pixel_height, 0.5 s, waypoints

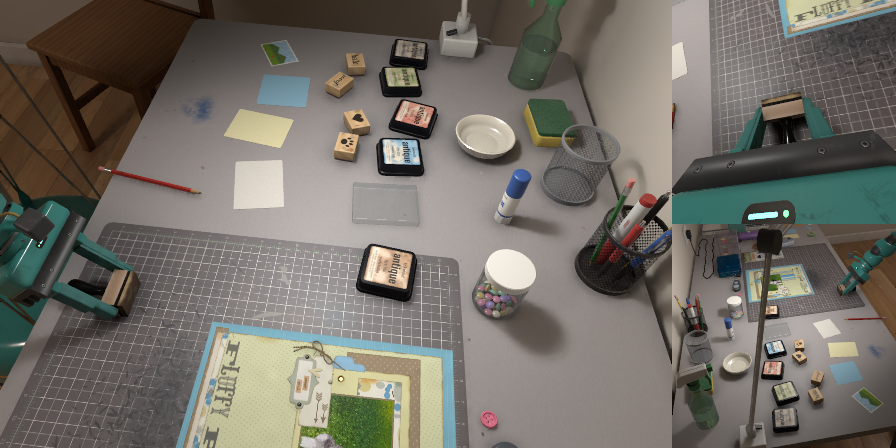R -260 567 335, 66 75 -6, -8 0 -100, 50. Camera 592, 3 78 62, 100 -4 0

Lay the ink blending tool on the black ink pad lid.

R164266064500500500490
